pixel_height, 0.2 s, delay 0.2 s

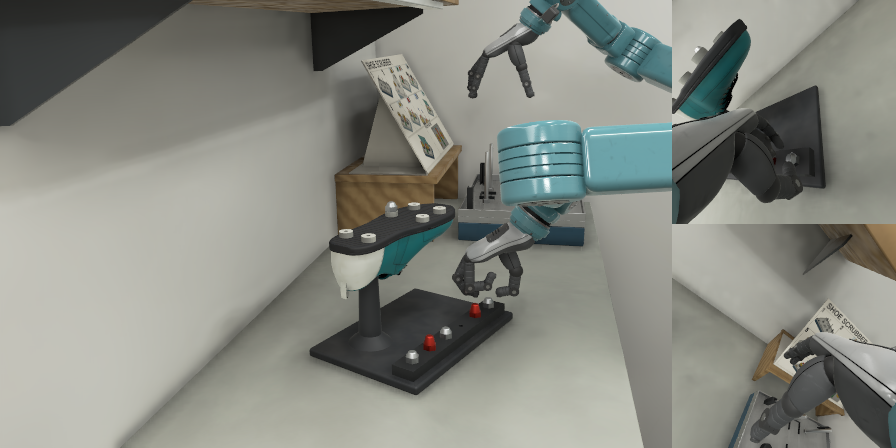R 335 117 1321, 0 100 0, -88 0 48, 96, tips 15 -12 123, 21 106 124, 4 106 125. L 234 427 975, 0 100 0, 99 0 -11, 14, tips 17 -27 106, 17 -68 108, 7 -43 74. Base. Camera 470, -1 28 96, 100 5 0

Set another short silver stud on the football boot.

R500091353 L486308026500500500499t499500501i500500500m500500500 B500500500
